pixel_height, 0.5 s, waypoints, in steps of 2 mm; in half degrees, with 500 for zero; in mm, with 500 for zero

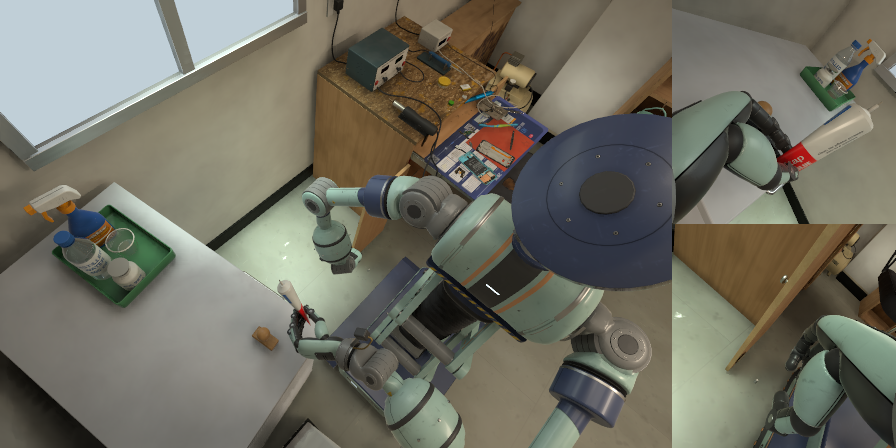R 166 1384 562, 0 100 -2, 56 1 83, 16, tips 17 25 107, 17 69 108, 6 43 74, -10 40 66. L -10 832 212, -31 41 86, 89 -20 41, 7, tips 15 -35 125, 21 -57 126, 3 -56 125, -13 -52 122. Camera 1785, 7 88 47, 100 -8 0

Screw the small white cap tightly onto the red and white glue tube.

R344273137t500500500i500500500m500500500r500500500 L301312477500500500493t501482494i499514494m501500500r501503499
